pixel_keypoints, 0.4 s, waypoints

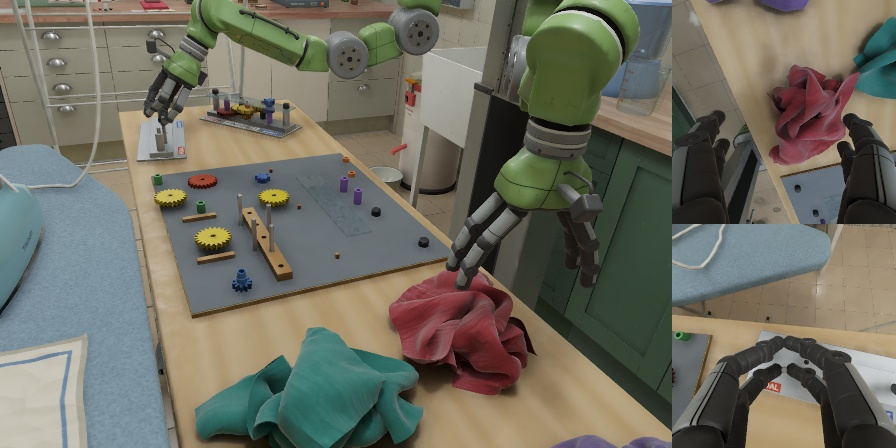R -397 -242 1131, -54 83 14, -50 -44 74, 0, tips 18 -6 146, 18 7 146, -18 10 147, -18 -10 147. L 216 53 597, -4 87 49, -99 1 -10, 126, tips 18 74 147, 18 -74 147, -18 -74 147, -18 74 147. Base. Camera 454, 4 -87 -49

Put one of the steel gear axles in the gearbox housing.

R348269503323342500320337505t500502499i500496498m500494497r500506497 L707426500 B500500500
